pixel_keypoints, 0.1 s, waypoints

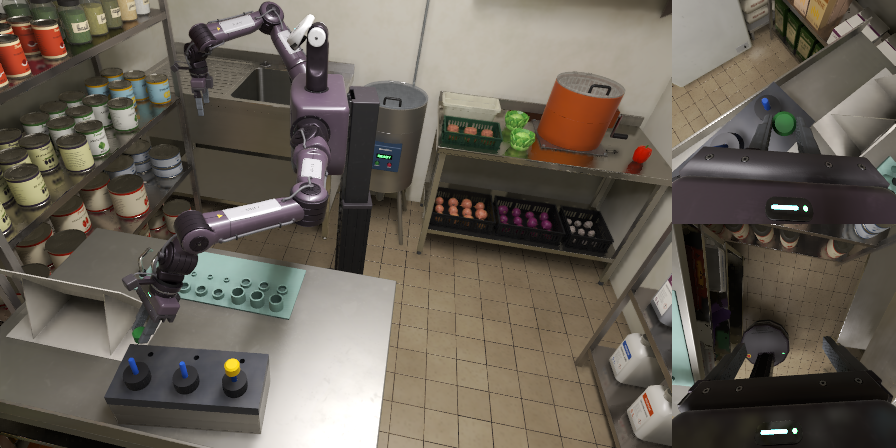R -516 -461 1718, -6 77 63, -6 -63 77, 110. L -450 249 1017, -50 84 23, -61 -53 59, 32. Base. Camera 1109, 6 -77 -63

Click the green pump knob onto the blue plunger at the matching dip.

R363278500365334500371312500 L314608464289668455298685463 B501500500
